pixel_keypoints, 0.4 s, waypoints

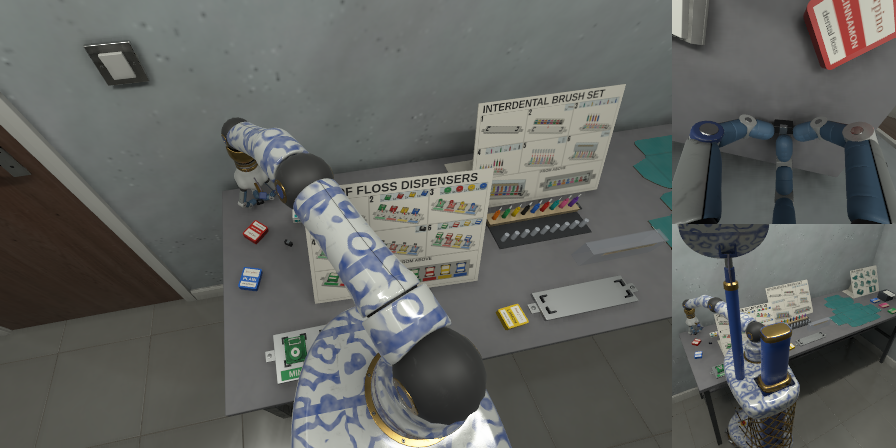R -231 -74 990, 0 55 84, -100 -1 1, 13, tips 0 -21 133, 16 11 132, -3 2 131. Base. Head -10 57. Camera 798, 0 -55 -83

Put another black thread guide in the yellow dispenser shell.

R413407464425451467418450467t500503498i497496498m501499500 B500500500
